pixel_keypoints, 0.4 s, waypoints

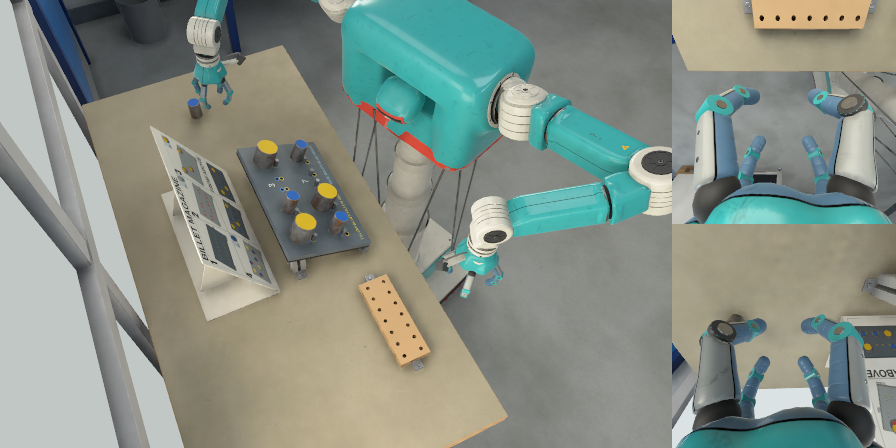R -341 -353 1593, -6 59 81, -35 75 -57, 54, tips 0 -34 122, 33 0 123, 0 33 123, -34 0 123. L 285 110 1222, 0 55 84, -94 -29 19, 70, tips 0 42 123, 42 0 123, 0 -42 123, -42 0 123. Base. Camera 1303, 0 -54 -84

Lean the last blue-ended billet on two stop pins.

R347260564361296559351319565t500500500i500500500m500499500r500500500 L643532500612567499650584500t500500500i500500500m500500500r500500500 B500500500
